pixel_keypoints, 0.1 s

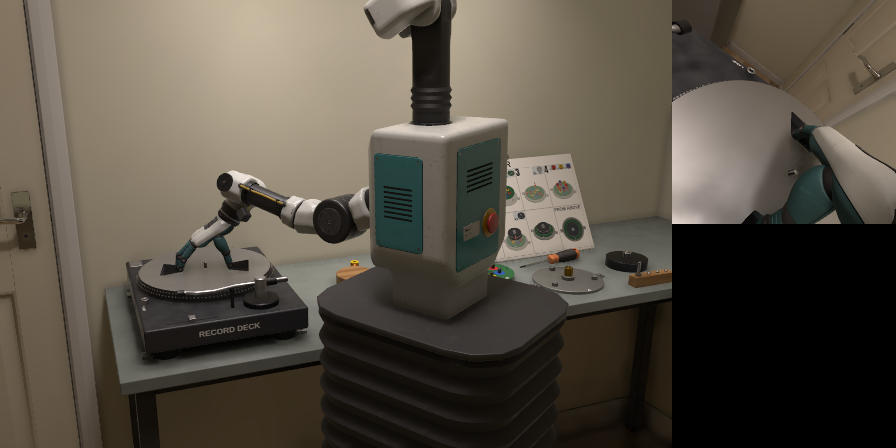R -311 117 1775, 0 95 33, -98 7 -19, 96, tips 18 -6 124, 20 115 117, 4 113 121, -12 112 118, -28 108 100. Base. Camera 716, -1 -96 -29

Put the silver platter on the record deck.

R371502500395568500351572500t500513502i500495502m500496501r500498501l500501500 B500500500
